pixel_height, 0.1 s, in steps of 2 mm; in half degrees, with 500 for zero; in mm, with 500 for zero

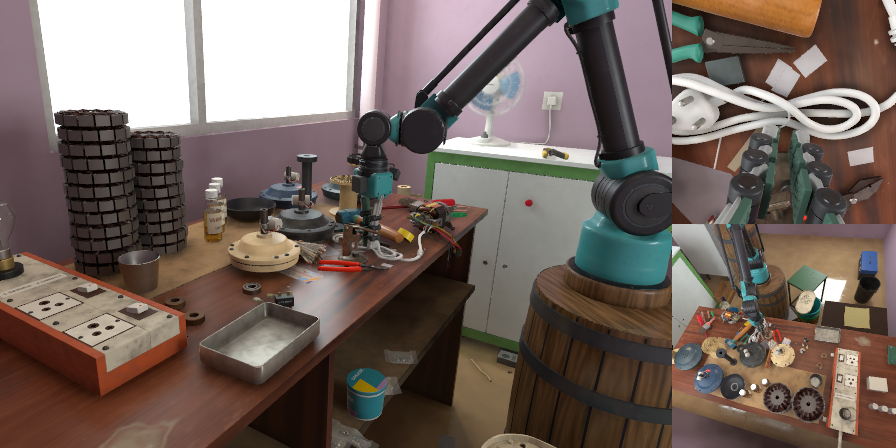R 90 355 1034, 0 100 0, 57 0 -82, 10. Camera 1152, 1 30 95, 100 -4 0

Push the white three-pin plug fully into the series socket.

R371238398
